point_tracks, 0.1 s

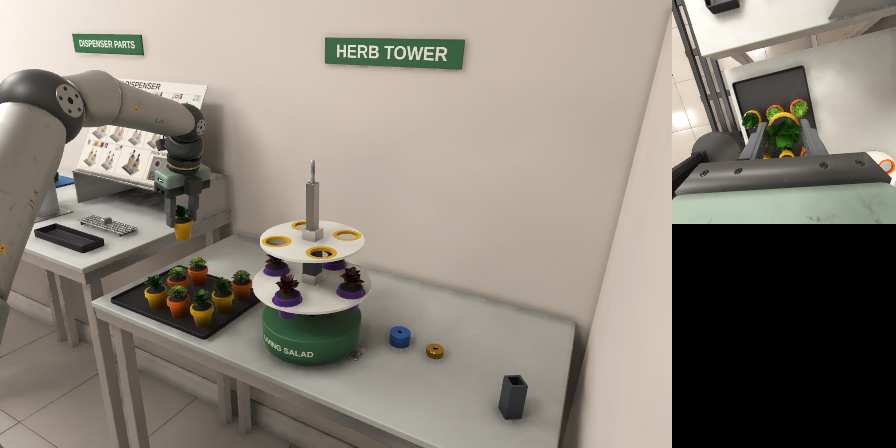R -348 -13 1061, -19 86 46, 61 -27 75, 45. Base. Camera 560, 2 -94 -35
0: (182.7, 168.2, 1.006)
1: (168.0, 220.9, 1.037)
2: (192.7, 213.4, 1.086)
base: (0.000, 0.000, 0.000)

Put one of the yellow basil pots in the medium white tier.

0: (190.5, 157.7, 0.954)
1: (175.8, 213.3, 0.986)
2: (199.5, 206.5, 1.032)
